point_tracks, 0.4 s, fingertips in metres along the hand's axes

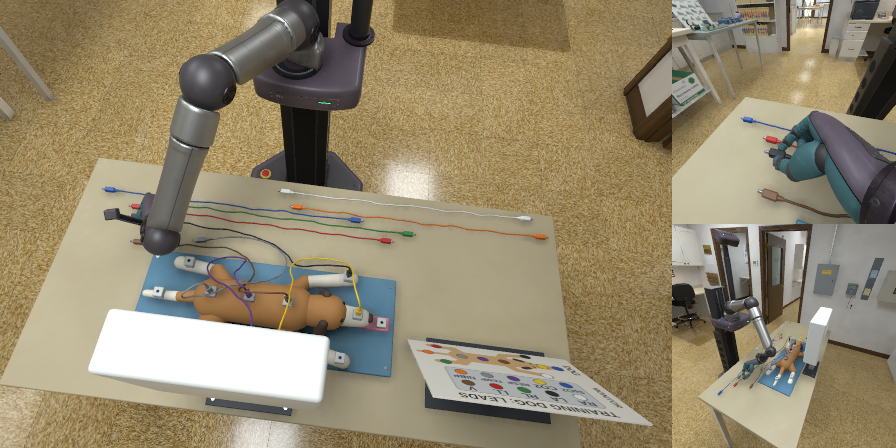R -512 -21 1100, -65 27 71, 11 -89 44, 1, tips 16 36 125, 16 60 126, 7 45 63, -10 42 56, -22 41 51. Base. Camera 1079, 5 -44 -90
0: (154.5, 201.0, 1.015)
1: (137.0, 218.7, 1.095)
2: (139.6, 211.6, 1.105)
3 thumb: (0.016, 0.036, 0.125)
4 index: (0.016, 0.060, 0.126)
5 middle: (0.007, 0.045, 0.063)
6 ring: (-0.010, 0.042, 0.056)
7 little: (-0.022, 0.041, 0.051)
base: (0.000, 0.000, 0.000)

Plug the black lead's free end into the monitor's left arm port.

0: (153.5, 183.6, 0.910)
1: (134.2, 207.9, 0.987)
2: (135.7, 200.4, 0.996)
3 thumb: (0.016, 0.044, 0.122)
4 index: (0.017, 0.052, 0.123)
6 ring: (-0.010, 0.043, 0.056)
7 little: (-0.021, 0.041, 0.052)
